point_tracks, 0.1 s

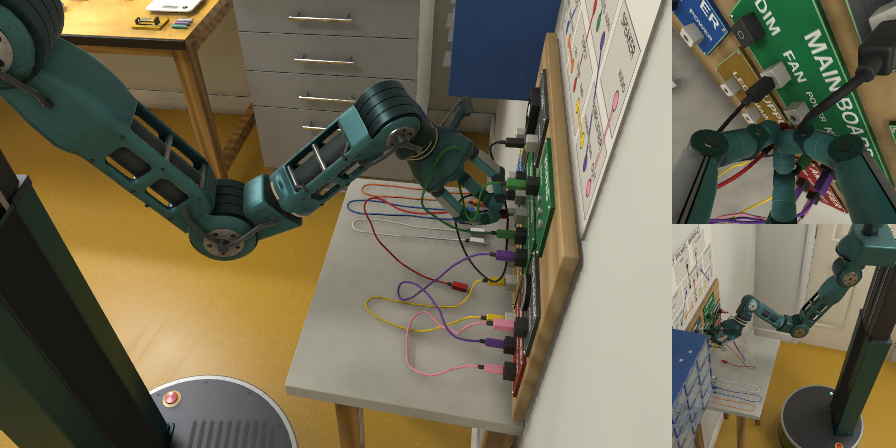R 230 -26 827, 76 57 32, 12 37 -92, 1, tips 0 -13 153, 0 0 147, -11 6 153. Camera 746, -6 -72 -69
0: (435.4, 154.8, 0.789)
1: (490.9, 202.4, 0.837)
2: (496.2, 207.3, 0.818)
3: (0.000, -0.013, 0.153)
4: (0.000, 0.000, 0.147)
5: (-0.011, 0.006, 0.153)

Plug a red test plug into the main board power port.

0: (438.2, 154.8, 0.788)
1: (493.6, 202.5, 0.836)
2: (498.8, 207.3, 0.818)
3: (0.000, 0.000, 0.146)
4: (-0.004, -0.002, 0.144)
5: (0.005, -0.003, 0.142)
